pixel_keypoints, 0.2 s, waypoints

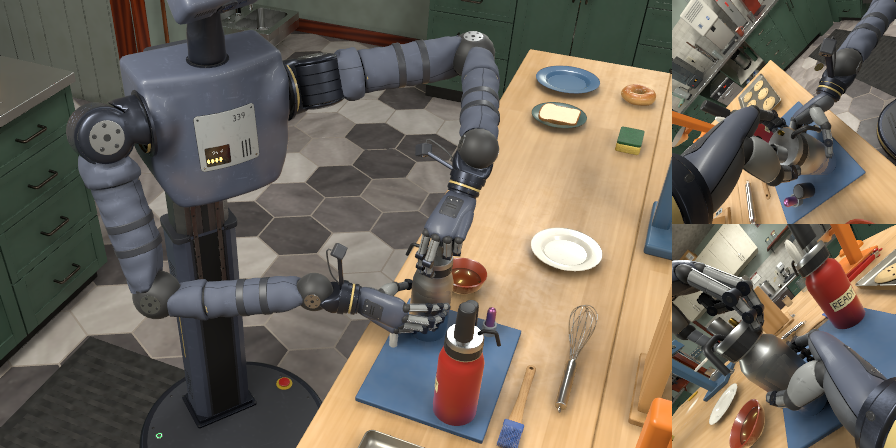R 178 140 1510, 84 -16 52, 52 50 -69, 71, tips 16 8 125, 20 94 127, 4 93 125, -13 92 122, -28 92 108. L 188 67 1457, -1 81 59, 54 -49 68, 56, tips 16 -11 124, 25 -81 125, 6 -82 125, -10 -43 56, -22 -42 51. Base. Camera 1106, 1 -81 -59

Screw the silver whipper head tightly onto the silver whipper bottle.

R540626500578590497602622504t500533494i500489501m500484498r501493501l500500500 L605475499610545492586561508t502463491i498520497m500519495r500501500l500500500 B500500500
